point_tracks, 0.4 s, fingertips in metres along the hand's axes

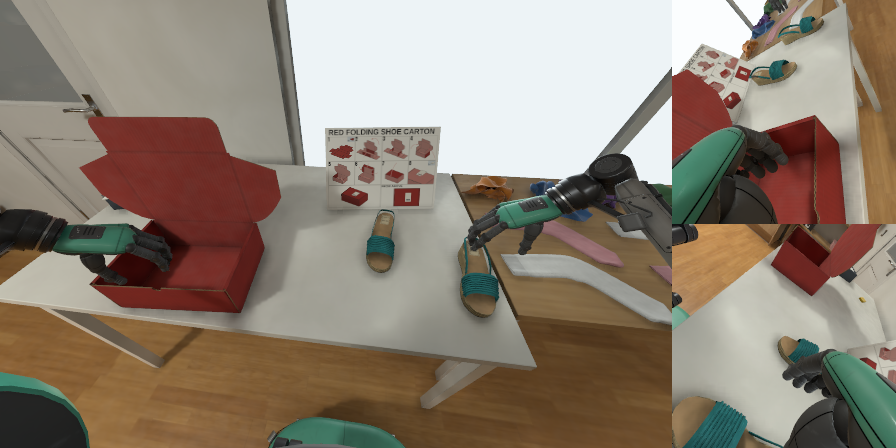R 382 55 535, -1 74 68, -99 -11 11, 92, tips 15 -7 125, 21 100 125, 4 100 126, -12 101 122, -27 98 105. L -403 101 475, 8 70 71, -91 34 -22, 66, tips 14 -6 124, 21 -87 125, 4 -87 125, -13 -88 121, -28 -89 109. Base. Head 7 39. Camera 1358, -1 -73 -69
0: (527.5, 206.3, 0.453)
1: (523.4, 249.5, 0.528)
2: (472.5, 243.5, 0.541)
3 thumb: (0.015, -0.007, 0.125)
4 index: (0.021, 0.100, 0.125)
5 middle: (0.004, 0.100, 0.126)
6 ring: (-0.012, 0.101, 0.122)
7 little: (-0.027, 0.098, 0.105)
10: (93.5, 232.7, 0.390)
11: (118.4, 279.3, 0.465)
12: (164.0, 263.4, 0.484)
13 thumb: (0.014, -0.006, 0.124)
14 index: (0.021, -0.087, 0.125)
15 middle: (0.004, -0.087, 0.125)
16 ring: (-0.013, -0.088, 0.121)
17 little: (-0.028, -0.089, 0.109)
base: (0.000, 0.000, 0.000)
head: (0.125, 0.685)

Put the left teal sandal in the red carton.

0: (525.9, 205.8, 0.453)
1: (522.3, 249.0, 0.528)
2: (471.4, 243.2, 0.540)
4 index: (0.021, 0.100, 0.126)
5 middle: (0.004, 0.100, 0.125)
7 little: (-0.028, 0.100, 0.104)
10: (92.4, 233.2, 0.391)
11: (117.6, 279.7, 0.467)
12: (163.1, 263.7, 0.486)
17 little: (-0.028, -0.090, 0.109)
base: (0.002, -0.013, 0.000)
head: (0.124, 0.685)
